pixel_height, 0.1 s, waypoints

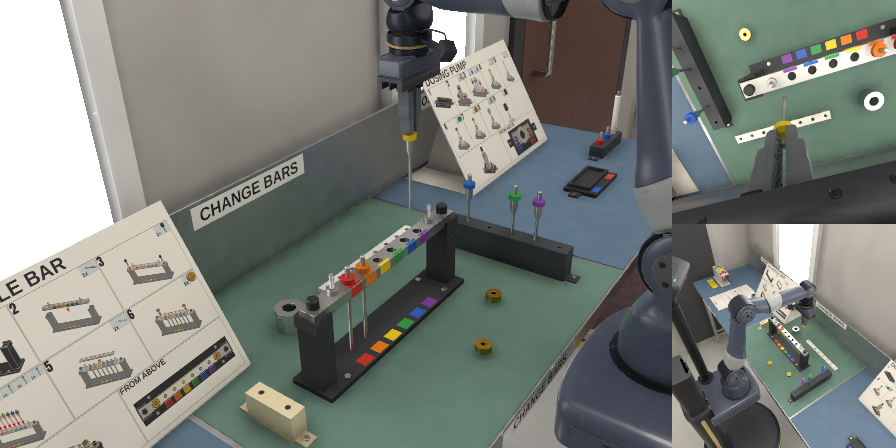R 99 383 1044, 0 100 1, -63 1 -78, 7. Base. Camera 712, -3 47 88, 100 6 0

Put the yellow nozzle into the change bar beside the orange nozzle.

R394138328499500501493 B500500500
